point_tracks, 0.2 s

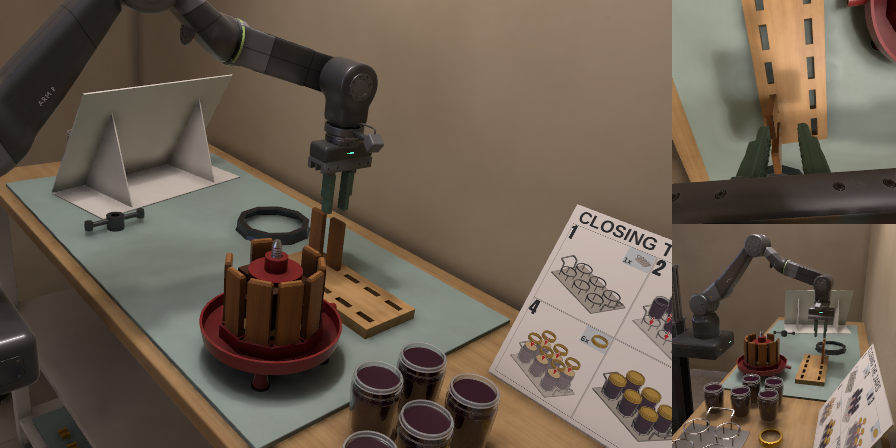R -1 -36 1151, -11 91 40, -77 17 -61, 28. Base. Camera 600, 10 -91 -40
0: (341.7, 140.6, 1.103)
1: (344.1, 201.6, 1.166)
2: (324.1, 205.7, 1.136)
base: (0.000, 0.000, 0.000)

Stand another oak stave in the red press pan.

0: (344.7, 156.6, 1.130)
1: (346.8, 215.1, 1.193)
2: (327.8, 219.8, 1.163)
